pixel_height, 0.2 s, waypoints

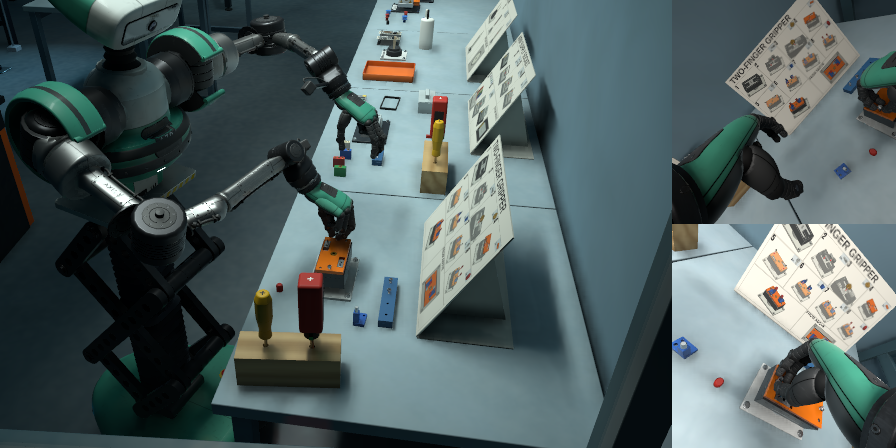R 2 793 1159, 0 100 0, 99 0 -15, 4, tips 16 38 124, 22 60 125, 5 54 124, -9 41 61, -20 39 55. L 57 679 1350, 1 100 -1, -90 1 44, 70, tips 15 -4 124, 24 -90 125, 6 -89 125, -10 -40 66, -21 -39 59. Base. Camera 883, 0 55 83, 100 0 0

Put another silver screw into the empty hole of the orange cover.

R335231091500500500502t499498500i500501500m500500500r500500500l500501500 L357148205500500500501t500500500i500500500m500500500r500500500l500500499 B500500500
